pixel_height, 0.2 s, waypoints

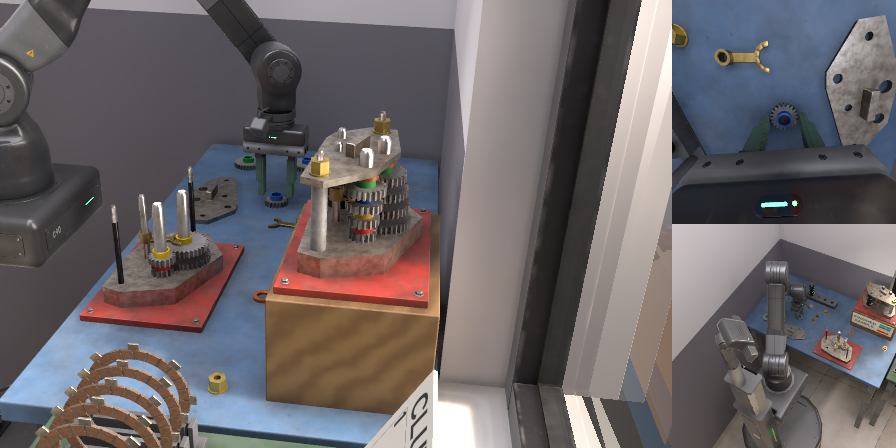R -92 535 1249, 0 100 -1, -98 0 17, 42. Base. Camera 566, 1 44 90, 100 -3 0

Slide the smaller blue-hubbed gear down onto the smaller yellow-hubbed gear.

R275192023500500500500 B500500500
